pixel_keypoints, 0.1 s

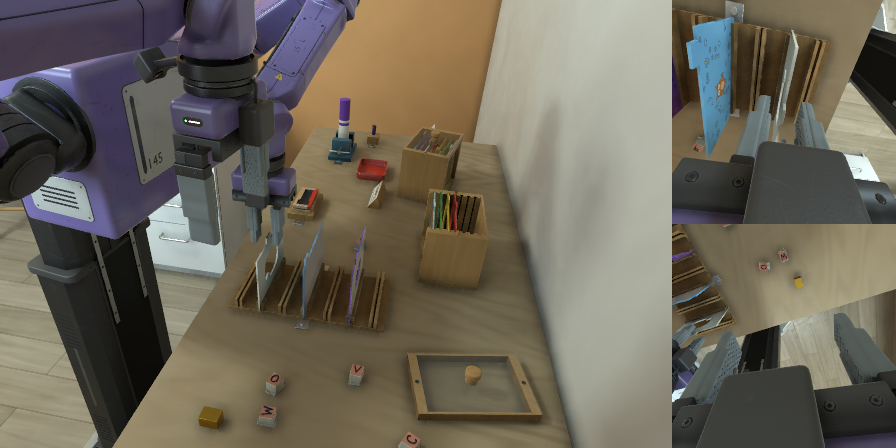R -109 -20 497, -3 84 53, -33 50 -80, 94. L -120 18 822, -4 85 53, -98 -13 14, 28. Base. Camera 593, 4 -84 -53

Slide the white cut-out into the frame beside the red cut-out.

R385301501 L428423502417513501444518501 B500500500
